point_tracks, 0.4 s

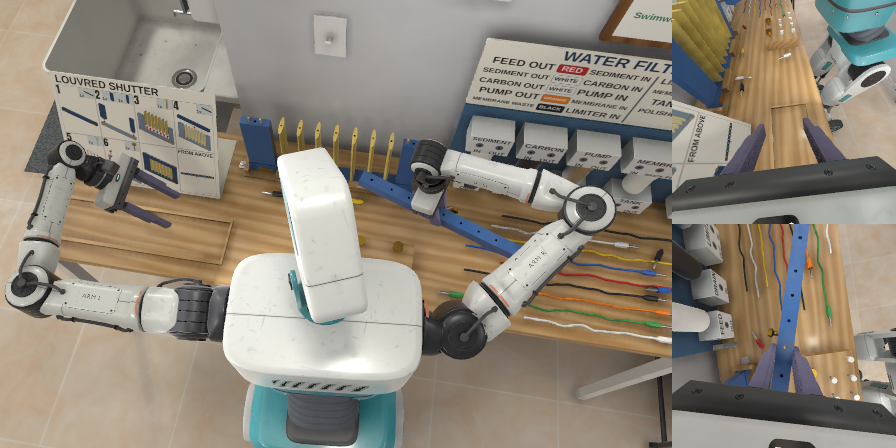R 242 -23 1294, 24 40 88, -44 86 -27, 28. L -406 -36 1332, 66 41 63, -15 90 -42, 70. Base. Camera 2106, 0 -42 -91
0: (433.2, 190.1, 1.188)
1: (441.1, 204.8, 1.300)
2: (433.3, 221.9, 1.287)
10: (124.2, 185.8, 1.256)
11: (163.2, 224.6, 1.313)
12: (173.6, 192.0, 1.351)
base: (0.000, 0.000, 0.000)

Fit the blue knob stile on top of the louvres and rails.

0: (428.7, 165.5, 1.099)
1: (432.6, 185.2, 1.213)
2: (420.5, 195.0, 1.208)
10: (124.1, 185.7, 1.255)
11: (163.2, 224.5, 1.313)
12: (173.5, 191.9, 1.350)
